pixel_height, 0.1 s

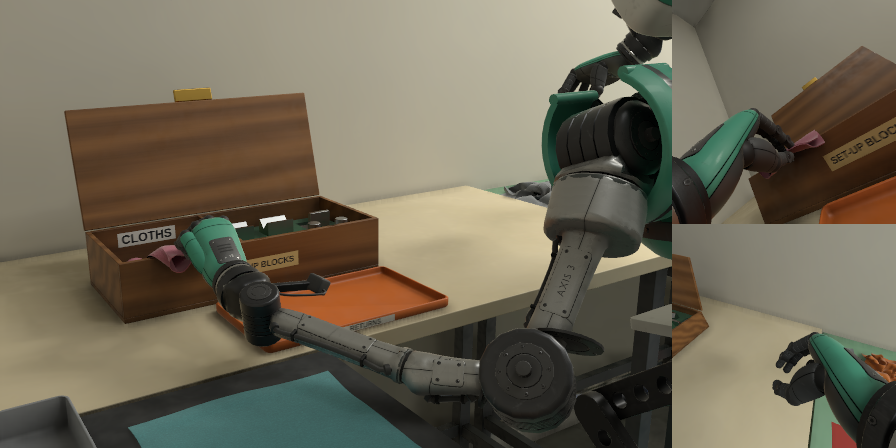R 457 192 1465, -43 86 -27, -53 0 85, 18, tips 15 31 124, 24 63 125, 6 63 125, -10 41 66, -21 39 60. L -202 335 1059, -49 38 78, 21 92 -32, 0, tips 15 -38 126, 24 -53 126, 6 -51 127, -10 -40 60, -21 -40 54. Base. Camera 434, 0 27 96, 100 1 0

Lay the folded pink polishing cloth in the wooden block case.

R572110242500500500501t500500500i500501500m500500500r500500500l500500499 L201248101499500499500t503476491i497512496m499511493r500499497l500499498 B500500500
